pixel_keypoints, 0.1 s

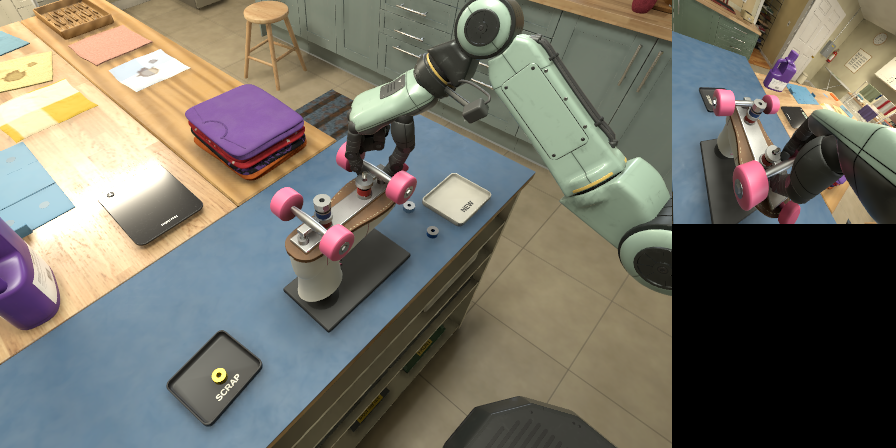R 64 -92 677, -1 65 76, -99 -9 7, 12, tips 20 34 149, 21 76 150, 8 54 76, -13 51 67. Camera 704, -3 -64 -76

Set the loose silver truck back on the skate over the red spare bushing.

R544328507543420507532419506t501508498i501492498m500500500r500500500
